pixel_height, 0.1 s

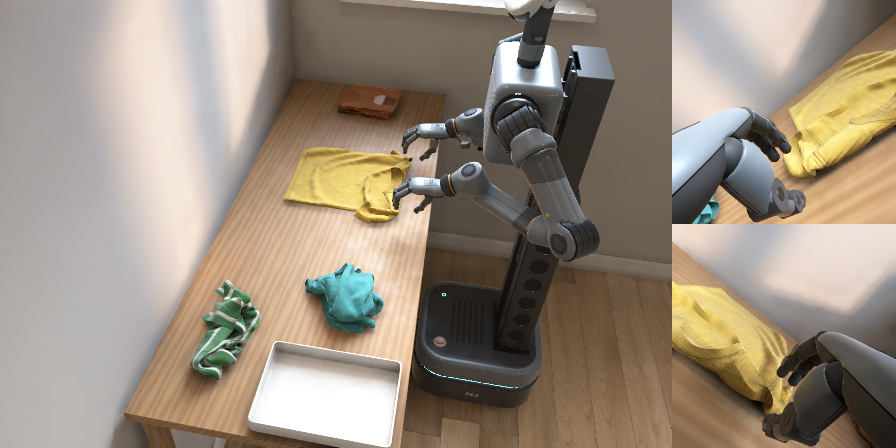R 272 1156 1667, -41 91 7, -89 -42 16, 47, tips 17 15 123, 26 78 125, 6 78 125, -15 78 121. L 223 1143 1380, -38 92 7, 90 39 -20, 47, tips 17 -15 123, 26 -78 125, 6 -79 124, -15 -78 121. Base. Camera 1208, 1 66 75, 100 -1 0

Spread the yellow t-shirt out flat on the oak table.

R413150060499496493501t500500500i500500500m500501500r500501500 L407204067500500500501t500500500i500500500m500499500r500499500 B500500500
